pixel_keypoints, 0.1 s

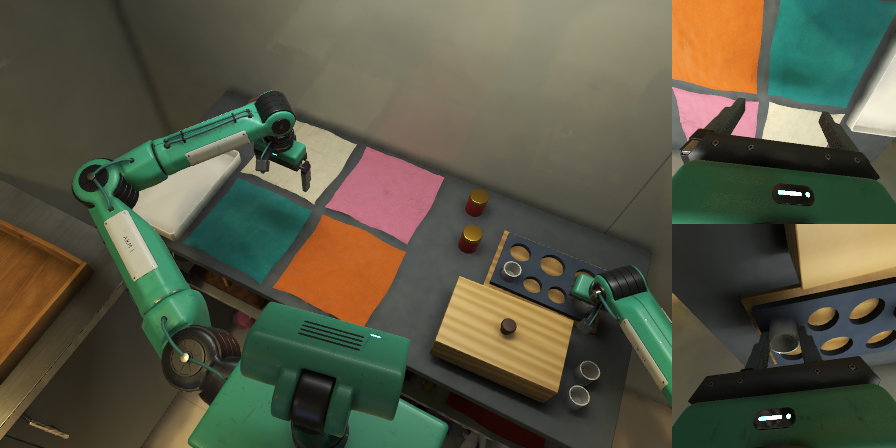R 588 182 1169, 16 29 94, -88 -40 27, 41. L -124 -115 1206, 1 55 84, -88 -39 27, 110. Base. Camera 1132, -1 -55 -84

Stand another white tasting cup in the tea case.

R765602501758621502735606500 L443377500426414500471443500
